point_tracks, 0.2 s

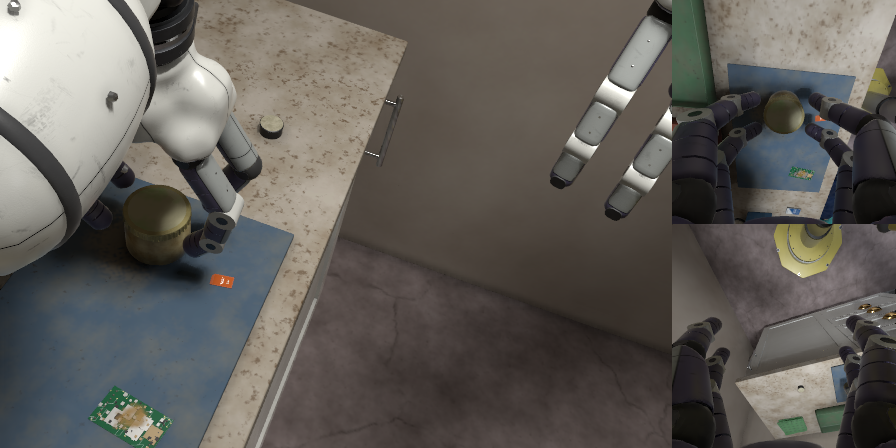R 313 -108 730, -17 62 77, -55 59 -59, 202, tips 29 -117 235, 29 116 235, -29 116 235, -29 -116 235. L -193 -20 746, -16 56 82, 96 28 0, 78, tips 30 52 235, 29 -52 235, -29 -53 235, -29 52 234. Camera 667, 17 -62 -77
0: (695.5, 26.5, 0.638)
1: (658.6, 73.2, 0.796)
2: (596.4, 178.5, 0.664)
3: (0.029, -0.117, 0.235)
4: (0.029, 0.116, 0.235)
5: (-0.029, 0.116, 0.235)
6: (-0.029, -0.116, 0.235)
10: (149.6, 130.2, 0.648)
11: (200.1, 216.7, 0.746)
12: (112.7, 191.7, 0.746)
13: (0.030, 0.052, 0.235)
14: (0.029, -0.052, 0.235)
15: (-0.029, -0.053, 0.235)
16: (-0.029, 0.052, 0.234)

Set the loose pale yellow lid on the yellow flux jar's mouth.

0: (695.6, 26.6, 0.638)
1: (658.7, 73.2, 0.796)
2: (596.5, 178.5, 0.664)
10: (150.2, 118.6, 0.637)
11: (206.5, 209.5, 0.735)
12: (107.3, 181.0, 0.735)
13: (0.029, 0.058, 0.235)
14: (0.029, -0.058, 0.235)
15: (-0.029, -0.058, 0.235)
16: (-0.029, 0.058, 0.235)
